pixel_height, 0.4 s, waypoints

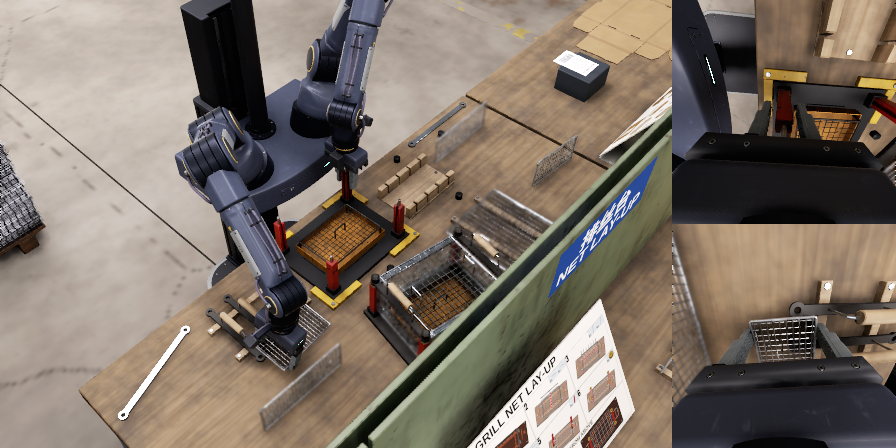R -186 1402 869, -18 98 4, -77 -17 62, 90. L -21 1340 1346, 0 100 0, 71 0 -70, 36. Base. Camera 1430, -3 75 66, 100 4 0

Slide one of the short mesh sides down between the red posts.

R269319125510544506490 L346142235500463500494 B500500500
